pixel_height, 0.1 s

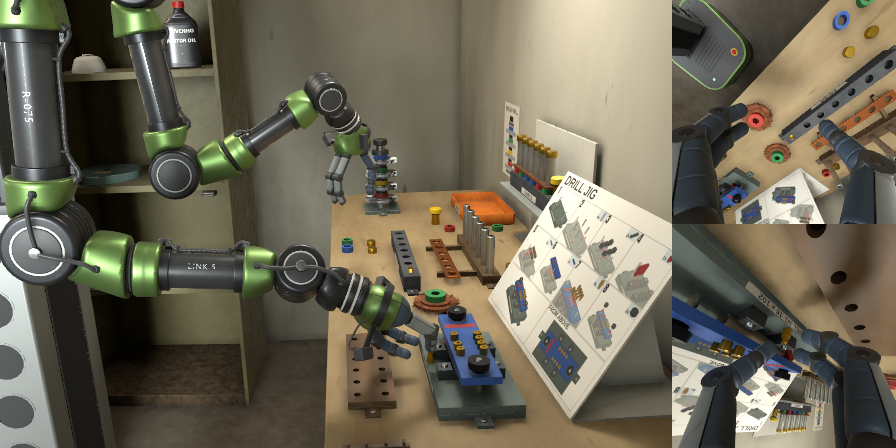R 112 469 881, 56 74 37, -77 30 57, 22, tips 0 -17 146, 12 27 147, -12 17 147. L 28 330 1336, 0 100 0, 75 0 66, 78, tips 0 48 146, 12 -47 147, -12 -47 147. Base. Camera 531, -1 29 96, 100 4 0

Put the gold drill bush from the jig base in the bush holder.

R419345060500500500499t500501500i500500500m500499500 L354192201500500500501t500500500m500500500 B500500500
